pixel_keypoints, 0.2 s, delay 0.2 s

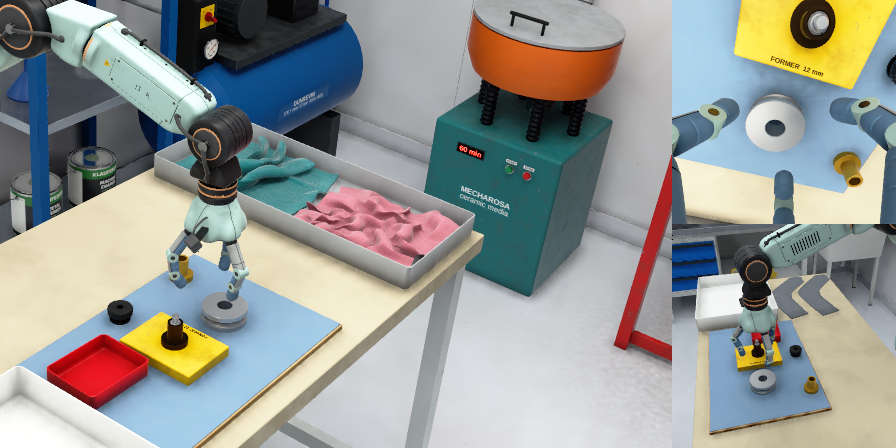R -194 86 1707, -10 86 51, -68 -43 59, 80, tips 0 -48 146, 42 24 146, -42 24 146. Camera 1078, 11 -85 -51

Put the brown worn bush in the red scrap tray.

R348510465356627470335594462t500518500i483490500m516490500
